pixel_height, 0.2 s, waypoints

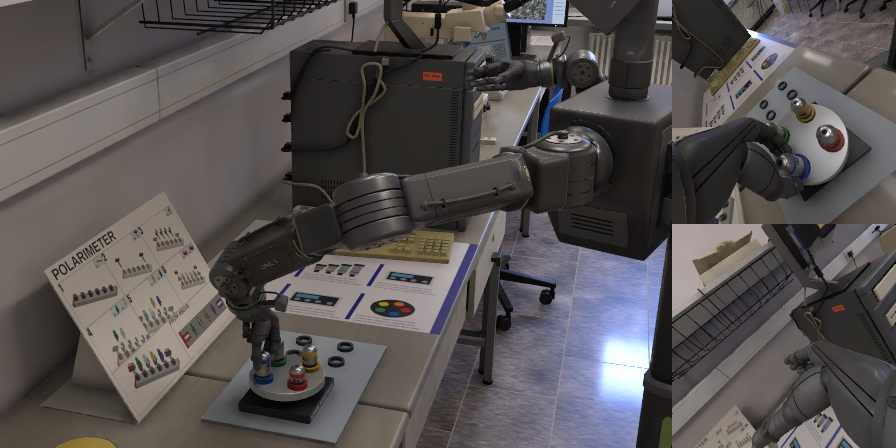R 311 399 1892, -89 15 -43, -42 6 91, 81, tips 13 -10 103, 18 89 104, 3 90 105, -11 90 102, -24 88 86. L -124 771 1359, -6 98 -19, -32 -20 -93, 31, tips 13 -17 105, 20 -61 105, 5 -61 105, -9 -34 52, -18 -33 47. Base. Camera 871, 0 36 93, 100 0 0

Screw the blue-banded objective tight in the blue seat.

R483076471 L262358100502384501501t500500500i500500500m500500500r500500502l500500501 B500500500
